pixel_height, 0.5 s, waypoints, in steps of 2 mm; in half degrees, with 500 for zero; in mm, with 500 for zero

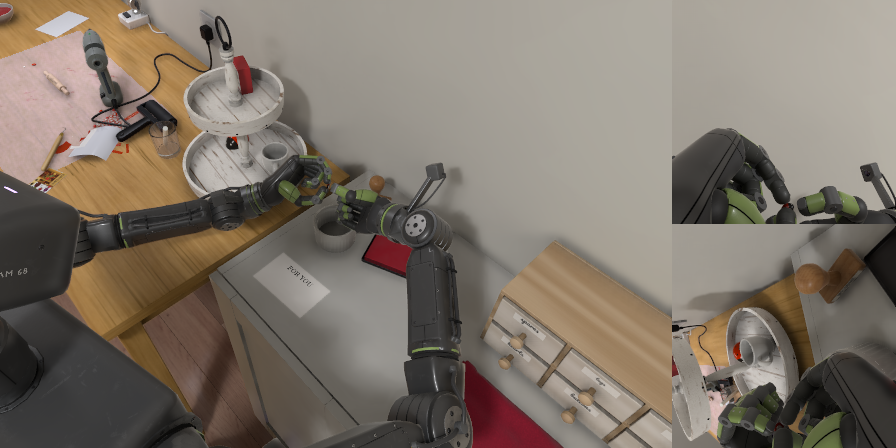R -11 679 663, -91 -14 40, 13 80 58, 0, tips 18 37 106, 19 57 108, 6 43 75, -10 40 66, -21 39 59. L -7 679 668, 93 0 -37, -30 60 -74, 0, tips 17 -35 107, 19 -54 109, 7 -43 67, -10 -41 60, -22 -40 54. Camera 1667, 0 76 65, 100 0 0

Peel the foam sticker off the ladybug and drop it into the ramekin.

R327187493499500499501t500501499i500500500m500500500r500500500l500500500 L331185494500500500501t500497499i501504498m500500500r500500500l500500500
